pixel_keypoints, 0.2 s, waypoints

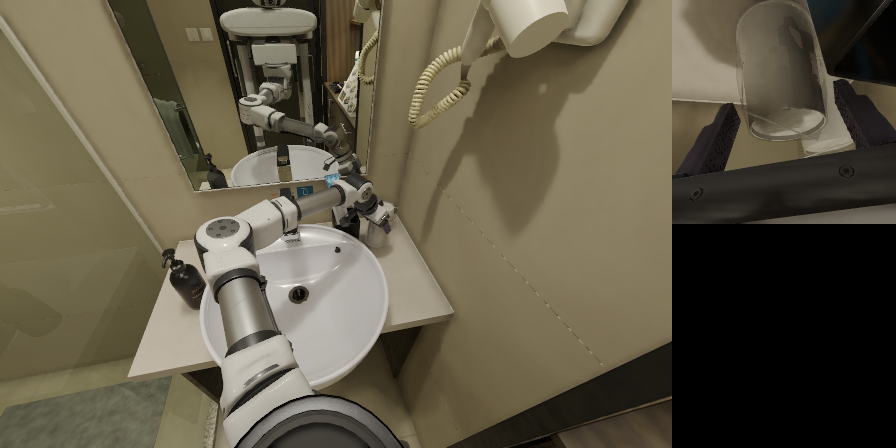R 142 -2 844, 38 42 82, -65 -51 56, 80. Base. Camera 649, 0 -74 -67

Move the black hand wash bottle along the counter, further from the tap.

R528462460549501464527479466 B500500500
